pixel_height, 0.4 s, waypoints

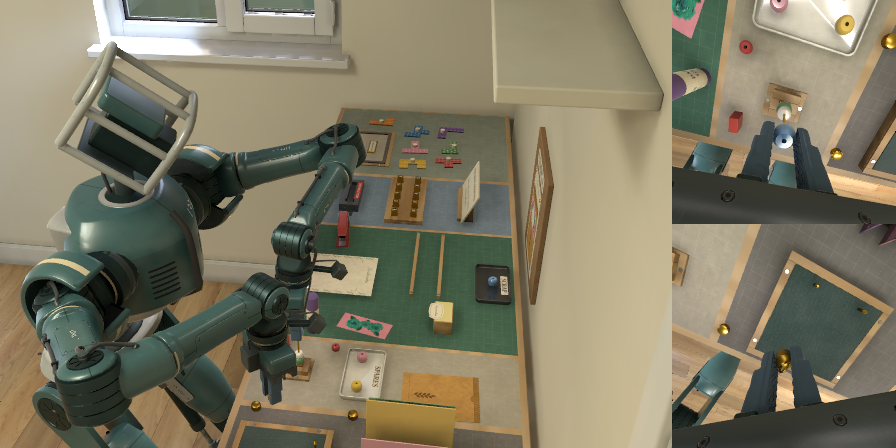R -125 965 969, -1 100 0, 51 0 -86, 15. L -91 995 1169, 0 100 0, -10 0 -100, 21. Base. Camera 1104, -1 54 84, 100 2 0

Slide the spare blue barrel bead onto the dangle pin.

R271391139500500500493 L296333097500500500496 B500500500
